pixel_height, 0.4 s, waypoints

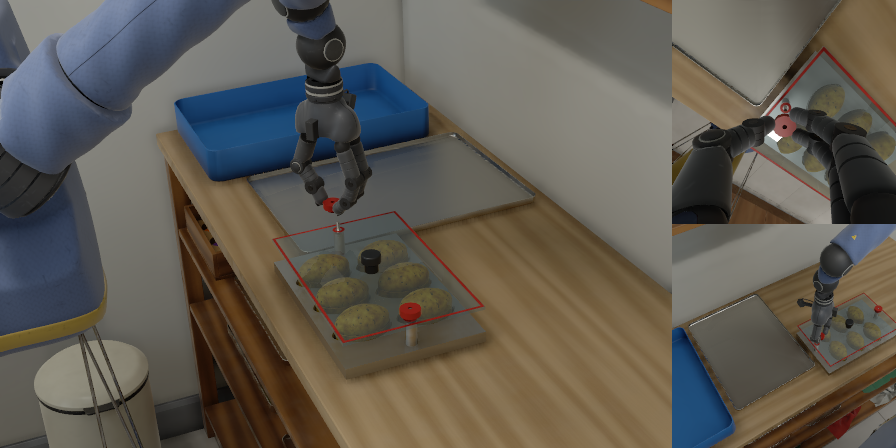R -57 828 1648, 0 100 1, 84 0 -55, 19, tips 0 -23 176, 15 16 178, -15 22 177. Base. Camera 958, -3 47 88, 100 6 0

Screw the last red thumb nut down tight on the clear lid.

R332199124500500500485t500511497i500492497m500490497 B500500500
